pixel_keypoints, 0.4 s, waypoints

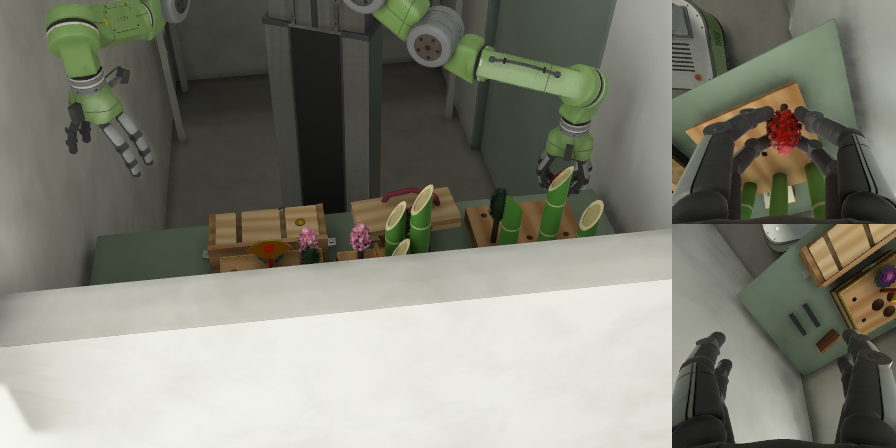R -417 -131 1407, 3 71 70, 88 32 -36, 126, tips 18 -74 147, 18 74 147, -18 74 147, -18 -74 147. L 485 -87 1654, 3 71 70, 95 21 -25, 21, tips 19 18 146, 18 -19 146, -18 -18 146, -18 18 146. Base. Camera 1188, -3 -71 -70

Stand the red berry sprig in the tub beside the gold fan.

R258313500 L734361490729429491717425489t500491497i500512496m500512495r500489496 B500500500
